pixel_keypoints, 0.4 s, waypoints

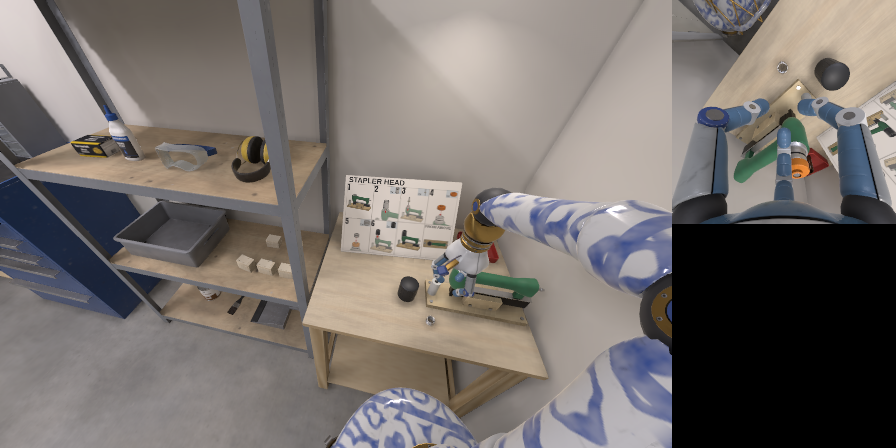R 306 153 631, 1 74 67, -5 -67 74, 37, tips 0 -28 146, 23 13 145, -23 13 145. Head 18 42. Camera 732, 0 -74 -67

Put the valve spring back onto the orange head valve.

R614583596603632591599608577t500500501i501501501m499500501
